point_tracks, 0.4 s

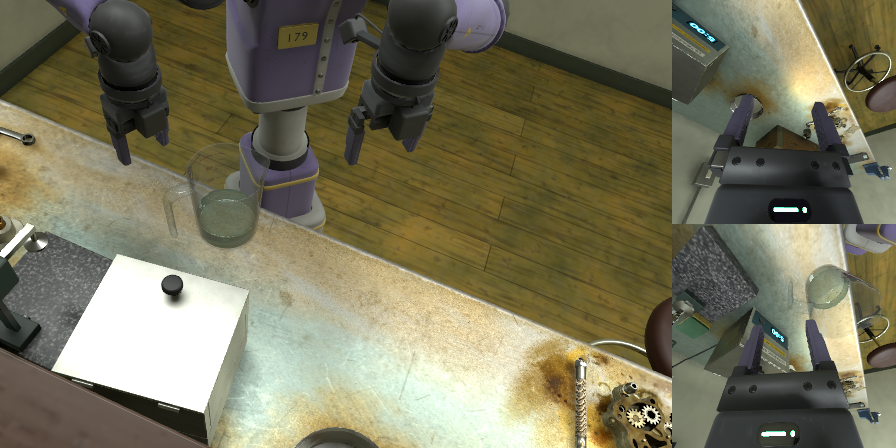R -258 -105 746, -15 58 80, 69 -52 51, 48. L 54 -92 662, -14 58 80, 91 -24 34, 68. Camera 802, 15 -58 -80
0: (128.9, 72.5, 0.650)
1: (119.7, 155.9, 0.729)
2: (163.6, 133.1, 0.763)
10: (405.6, 64.0, 0.566)
11: (412.6, 138.7, 0.677)
12: (347.4, 153.2, 0.648)

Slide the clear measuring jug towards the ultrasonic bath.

0: (143.1, 90.8, 0.667)
1: (146.0, 176.8, 0.743)
2: (162.3, 141.0, 0.784)
10: (405.7, 64.3, 0.567)
11: (412.7, 139.0, 0.678)
12: (347.4, 153.5, 0.648)
